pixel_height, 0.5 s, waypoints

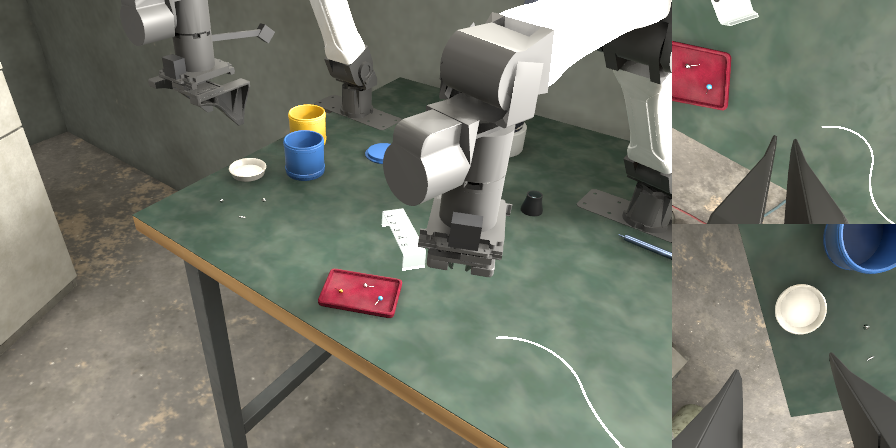R -191 400 884, -2 100 -1, 76 1 -64, 75. L 138 423 516, -2 100 -1, 96 1 -26, 14. Camera 518, -1 58 81, 100 1 0

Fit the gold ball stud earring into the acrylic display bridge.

L387256080495441502500
